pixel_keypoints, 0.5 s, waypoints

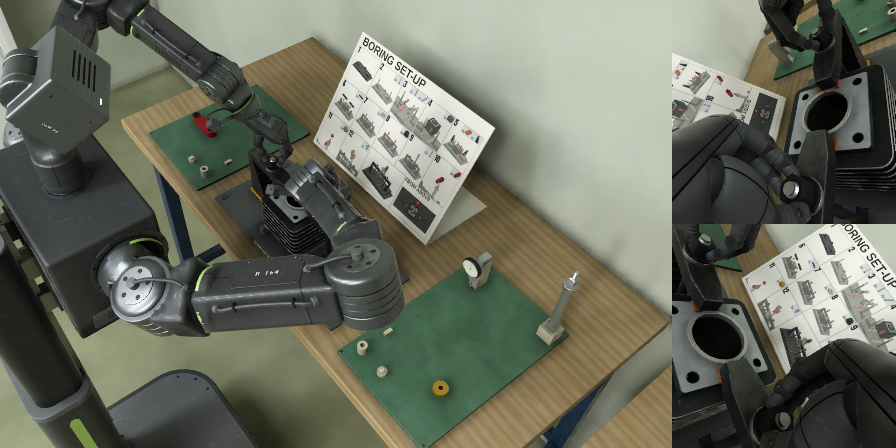R -19 -20 1326, 0 66 75, 34 -71 62, 15, tips 10 24 104, 20 50 105, 6 53 106, -9 36 47, -18 35 43. L -133 -136 1425, -1 64 77, -97 -19 15, 15, tips 14 -26 104, 20 -55 105, 5 -51 105, -9 -36 47, -18 -35 43. Base. Camera 1162, 0 -65 -76

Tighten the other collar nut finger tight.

R489416500484484506495479494t505522492i499492497m499488495r500500500l500500500 L433337499431401499440403500t497481493i498514495m500507497r500501500l501501501 B500500500
